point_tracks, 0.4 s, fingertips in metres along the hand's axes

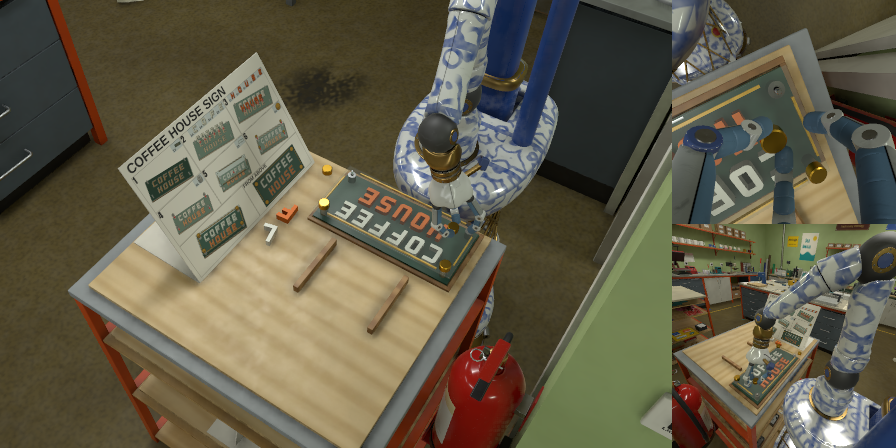R 258 4 1427, 27 69 67, 5 69 -72, 30, tips 0 -20 146, 25 14 146, -18 10 147. Base. Camera 1209, 1 -62 -79
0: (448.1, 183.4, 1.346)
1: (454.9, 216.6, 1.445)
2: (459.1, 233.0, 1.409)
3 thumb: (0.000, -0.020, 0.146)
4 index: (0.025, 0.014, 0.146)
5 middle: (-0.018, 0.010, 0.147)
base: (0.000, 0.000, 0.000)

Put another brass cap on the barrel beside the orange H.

0: (462.4, 179.3, 1.362)
1: (470.2, 213.3, 1.457)
2: (475.5, 224.2, 1.431)
3 thumb: (0.000, -0.011, 0.142)
5 middle: (-0.009, -0.002, 0.141)
